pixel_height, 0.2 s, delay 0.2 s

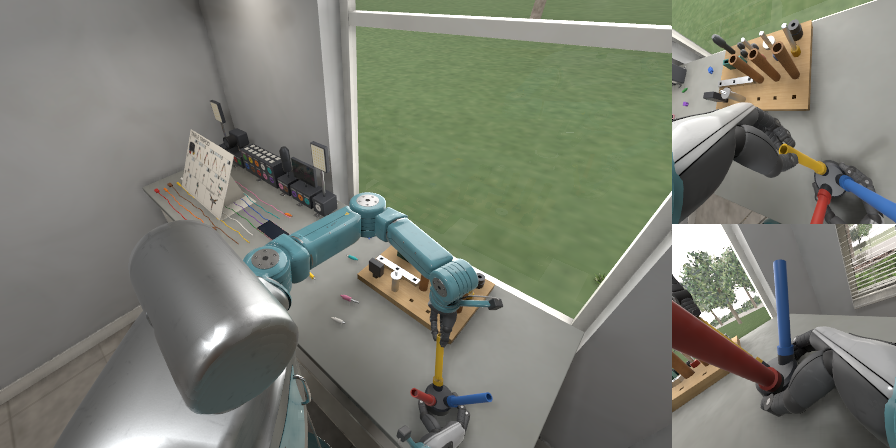R 201 846 306, 6 36 93, 100 0 -6, 60, tips 15 9 124, 24 85 125, 7 83 125. L 209 715 394, -3 88 -47, -2 -47 -88, 8, tips 16 -36 123, 24 -58 125, 6 -59 124. Base. Camera 863, -4 65 76, 100 6 0

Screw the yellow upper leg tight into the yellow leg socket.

R438399017500500500485t501520498i499491500m500490498 L440338148497581456492t499493498i499504499m500504499
